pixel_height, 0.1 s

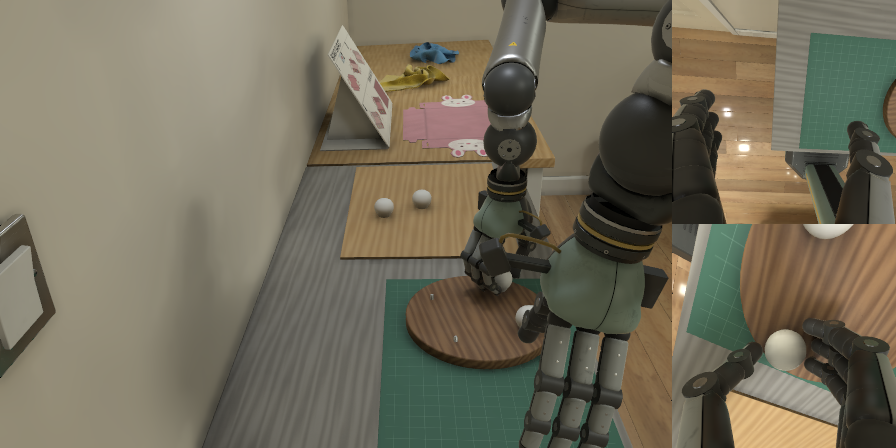R 235 570 897, -1 100 0, -88 -1 -47, 49, tips 0 -31 145, 23 27 146, 0 35 147, -23 28 146. L 160 395 442, -26 97 4, 11 -1 99, 126, tips 0 76 145, 23 -74 147, 0 -74 147, -23 -74 147. Base. Camera 617, -3 45 89, 100 7 0

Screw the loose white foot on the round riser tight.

R499274047500446500503t500496500i500505500m500499499r500503501 L543380221500500500500 B500500500
